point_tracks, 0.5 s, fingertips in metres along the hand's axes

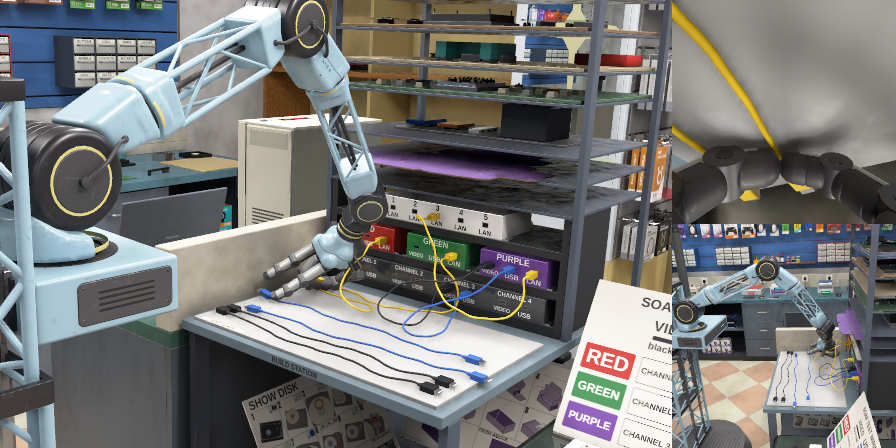R -40 147 1853, -38 72 58, -86 -4 -51, 0, tips 0 -14 158, 30 121 161, 0 7 160, -30 122 160. Base. Camera 579, 3 -97 -23
0: (337.6, 250.3, 1.784)
1: (321.4, 286.8, 1.858)
2: (313.9, 286.8, 1.848)
3 thumb: (0.000, -0.014, 0.158)
4 index: (0.030, 0.121, 0.161)
5 middle: (0.000, 0.007, 0.160)
6 ring: (-0.030, 0.122, 0.160)
base: (0.000, 0.000, 0.000)

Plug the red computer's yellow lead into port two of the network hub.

0: (338.2, 247.2, 1.777)
1: (321.5, 284.0, 1.851)
2: (313.9, 283.8, 1.840)
3 thumb: (0.000, -0.007, 0.158)
4 index: (0.030, 0.125, 0.156)
5 middle: (0.000, 0.002, 0.160)
6 ring: (-0.030, 0.125, 0.157)
